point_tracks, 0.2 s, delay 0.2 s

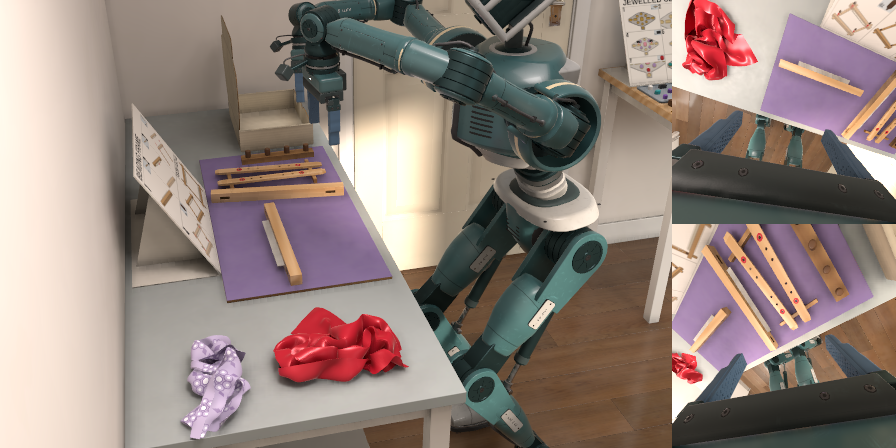R -78 -335 2122, 3 98 20, 22 -20 96, 110. L -24 -193 1616, 2 87 49, -34 -46 82, 110. Base. Camera 971, -2 -87 -49
0: (303.5, 48.8, 2.098)
1: (299.0, 96.9, 2.060)
2: (311.4, 94.3, 2.184)
10: (321.0, 69.0, 1.557)
11: (312.5, 115.5, 1.670)
12: (333.9, 138.8, 1.563)
base: (0.000, 0.000, 0.000)

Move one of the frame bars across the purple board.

0: (296.3, 77.8, 2.120)
1: (295.4, 123.9, 2.070)
2: (310.1, 123.0, 2.195)
10: (320.9, 69.1, 1.557)
11: (312.5, 115.6, 1.670)
12: (333.8, 138.9, 1.563)
